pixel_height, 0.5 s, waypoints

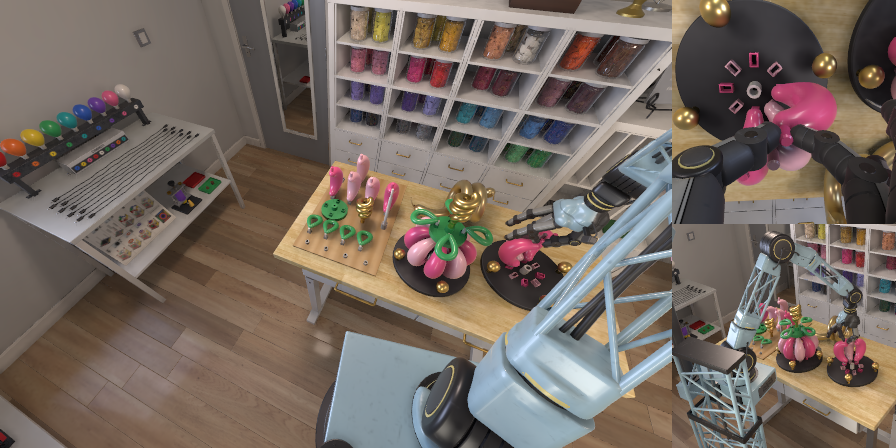R 640 652 436, -8 100 4, -91 -9 40, 6, tips 0 -14 175, 30 96 176, 0 15 177, -30 95 176. Base. Camera 849, 0 79 61, 100 0 0

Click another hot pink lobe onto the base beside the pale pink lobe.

R539242181500500500494t500517492i500498500m500472487r500500500 B500500501
